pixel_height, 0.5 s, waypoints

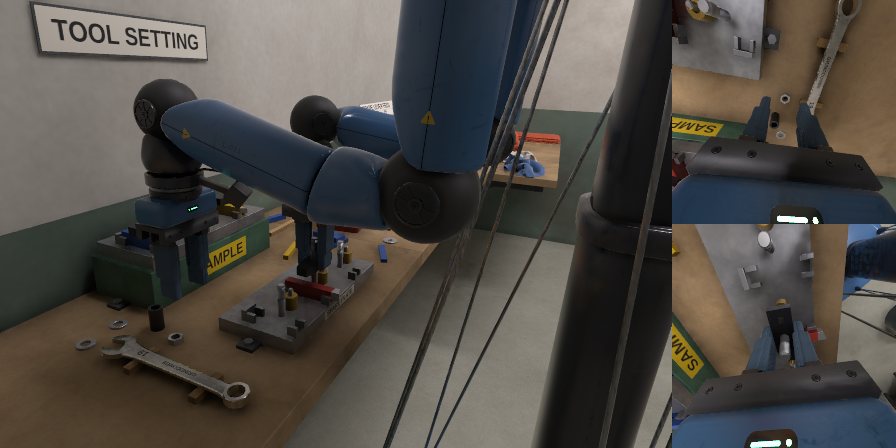R -28 297 674, 0 100 0, 90 0 -44, 27. L -197 275 536, 0 100 0, -45 0 -90, 38. Base. Camera 375, 1 33 94, 100 -3 0

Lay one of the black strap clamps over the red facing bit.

R314267059500500500491 L184280100 B500500500
